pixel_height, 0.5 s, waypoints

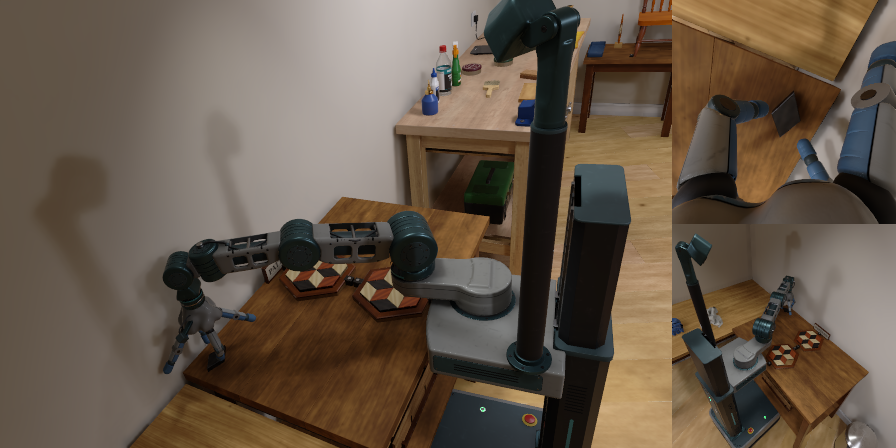R -475 916 897, 1 100 0, -61 1 79, 62, tips 0 -40 158, 124 0 138, 0 41 158, -124 0 138. Base. Camera 968, -9 54 84, 99 16 0

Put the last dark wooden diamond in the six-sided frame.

R212346051500500501501t500500500i499500501m500501500r500500500 B500500500
